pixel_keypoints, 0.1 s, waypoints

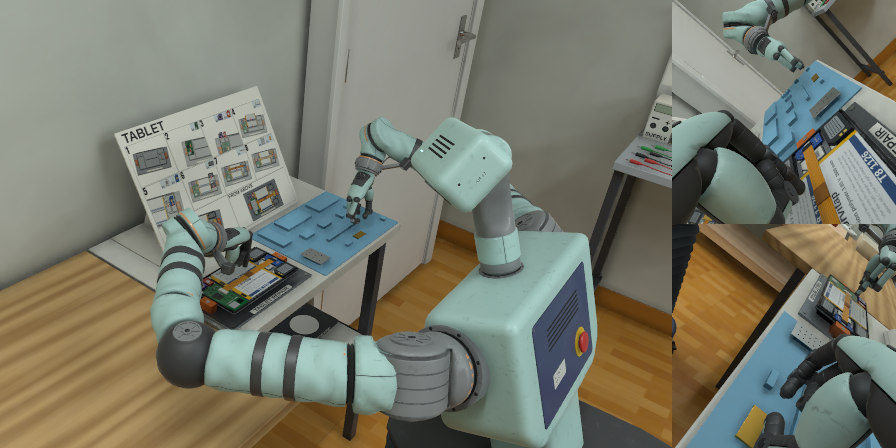R 58 -6 1540, 5 91 42, -62 35 -70, 8, tips 15 25 90, 15 54 91, 5 37 62. L -183 77 1322, 7 68 73, -51 66 -55, 0, tips 18 -37 67, 15 -39 104, 5 -37 62. Base. Camera 814, 10 -85 -52

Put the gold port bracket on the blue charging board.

R522422500528491502519499498t500500500i500500500m500500500 L397496499405562499411552499t500500500i500499500m500501500 B500500500
